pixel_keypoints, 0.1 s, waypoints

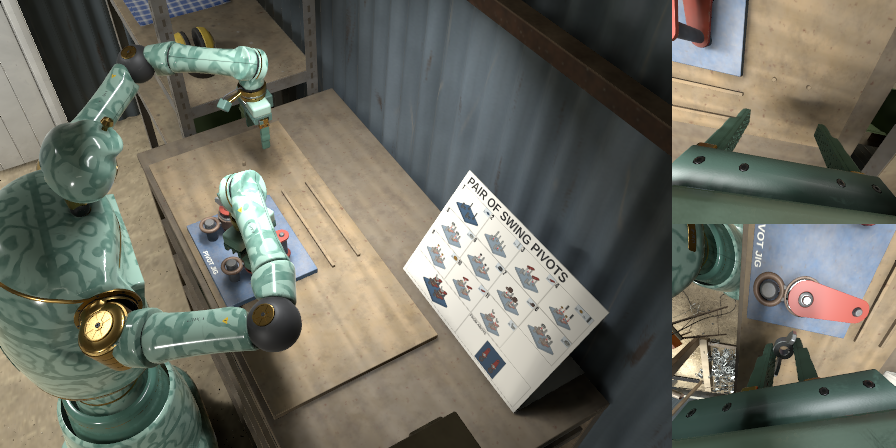R -176 76 1372, 1 66 75, 59 -61 53, 25. L -202 -237 1637, 1 66 75, -47 -66 58, 90. Base. Camera 1233, -1 -66 -75

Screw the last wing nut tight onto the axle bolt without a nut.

R409465519415526522416515514 L417306500413344500430381499 B500500500
